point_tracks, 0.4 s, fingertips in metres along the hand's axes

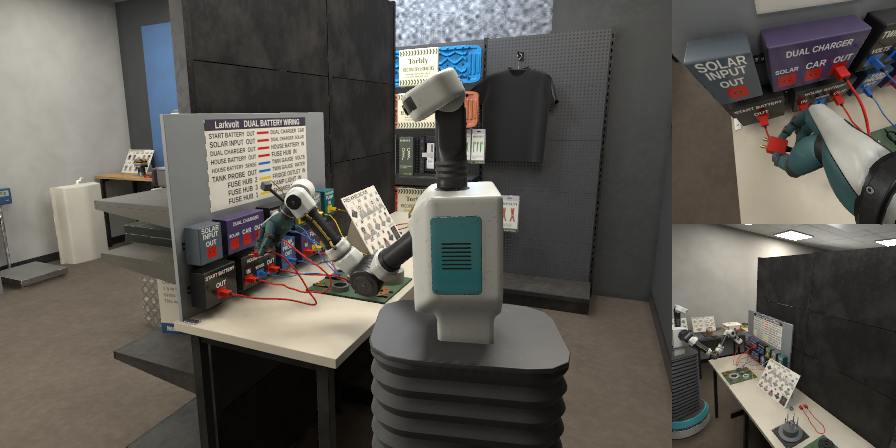R -230 83 1492, -36 90 -23, -45 5 89, 10, tips 15 29 124, 18 63 125, 6 45 63, -10 43 56, -22 41 51. Base. Camera 1453, -2 -98 -21
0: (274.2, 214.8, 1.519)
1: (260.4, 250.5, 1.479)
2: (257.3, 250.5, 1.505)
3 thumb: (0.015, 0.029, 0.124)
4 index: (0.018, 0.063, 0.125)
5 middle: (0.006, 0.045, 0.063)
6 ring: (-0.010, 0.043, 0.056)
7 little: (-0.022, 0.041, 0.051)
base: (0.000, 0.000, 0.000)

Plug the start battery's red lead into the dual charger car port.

0: (276.1, 212.5, 1.555)
1: (256.4, 245.5, 1.542)
2: (257.0, 245.2, 1.562)
3 thumb: (0.019, 0.058, 0.113)
4 index: (0.020, 0.035, 0.113)
6 ring: (-0.011, 0.042, 0.056)
7 little: (-0.021, 0.041, 0.051)
